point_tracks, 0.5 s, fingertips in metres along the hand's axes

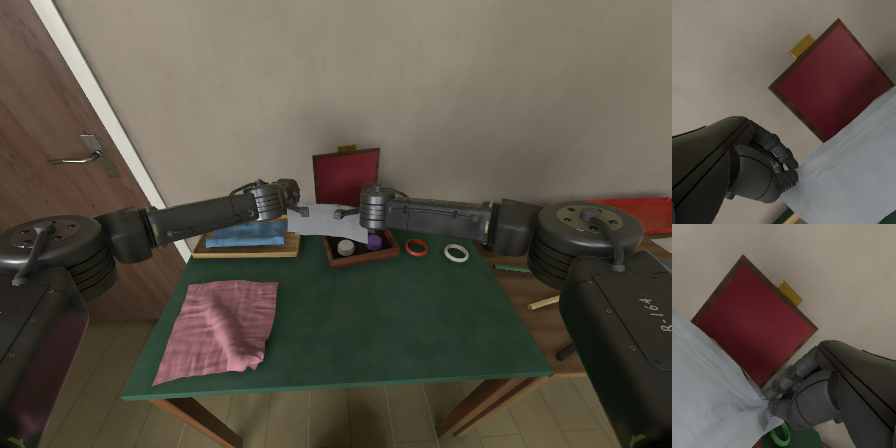R 84 -46 704, 5 41 91, 9 -91 40, 0, tips 14 33 104, 22 40 105, 4 41 105, -9 36 47, -18 35 43. L -117 -60 720, 4 40 91, -9 91 -40, 0, tips 15 -38 103, 20 -48 105, 4 -44 104, -8 -36 47, -18 -35 43. Base. Head 0 41. Camera 606, -1 -75 -66
0: (369.1, 182.0, 0.595)
1: (365.7, 209.5, 0.700)
2: (366.0, 203.0, 0.708)
3 thumb: (0.014, 0.033, 0.104)
4 index: (0.022, 0.040, 0.105)
5 middle: (0.004, 0.041, 0.105)
6 ring: (-0.009, 0.036, 0.047)
7 little: (-0.018, 0.035, 0.043)
10: (283.2, 177.2, 0.610)
11: (292.3, 204.7, 0.716)
12: (293.5, 198.4, 0.723)
13 thumb: (0.015, -0.038, 0.103)
14 index: (0.020, -0.048, 0.105)
15 middle: (0.004, -0.044, 0.104)
16 ring: (-0.008, -0.036, 0.047)
17 little: (-0.018, -0.035, 0.043)
base: (0.000, 0.000, 0.000)
head: (-0.002, 0.717)

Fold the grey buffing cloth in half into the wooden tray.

0: (366.6, 182.3, 0.598)
1: (363.6, 209.7, 0.704)
2: (363.9, 203.3, 0.712)
3 thumb: (0.015, 0.050, 0.097)
4 index: (0.016, 0.031, 0.101)
5 middle: (0.004, 0.034, 0.101)
10: (280.8, 178.1, 0.615)
11: (290.4, 205.4, 0.720)
12: (291.5, 199.1, 0.728)
13 thumb: (0.014, -0.048, 0.098)
14 index: (0.018, -0.040, 0.101)
15 middle: (0.004, -0.040, 0.101)
16 ring: (-0.009, -0.036, 0.046)
17 little: (-0.018, -0.034, 0.043)
base: (0.048, 0.099, 0.068)
